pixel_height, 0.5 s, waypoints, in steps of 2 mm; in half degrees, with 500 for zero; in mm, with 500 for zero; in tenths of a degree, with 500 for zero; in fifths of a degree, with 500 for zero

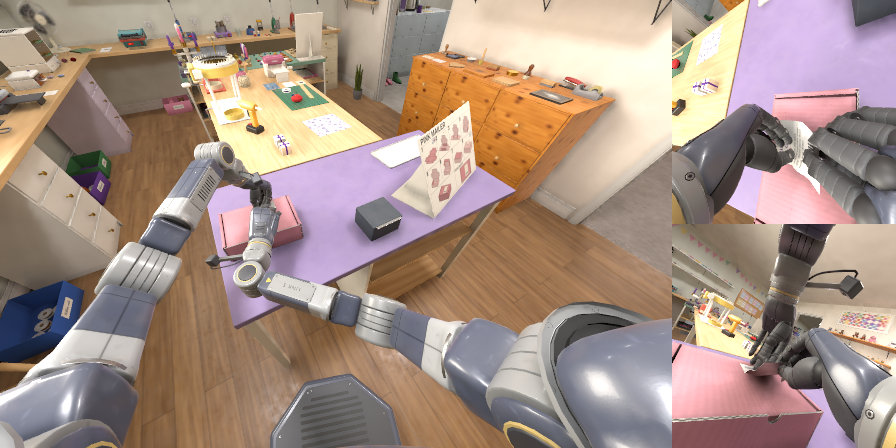R -224 511 476, -12 59 80, 9 -79 60, 0, tips 14 49 122, 22 54 125, 3 49 124, -12 44 119, -27 50 109. L -247 532 529, -10 97 -20, -48 -23 -85, 9, tips 15 -34 125, 21 -56 125, 4 -59 125, -12 -60 122, -28 -62 109. Base. Head -10 49. Camera 1428, 0 76 65, 100 0 0

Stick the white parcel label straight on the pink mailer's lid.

R263215459500500500500t507531481i497472485m501492495r500499500l500498500 L261209445500508500510t500500499i501483503m499497501l500500500 E501500
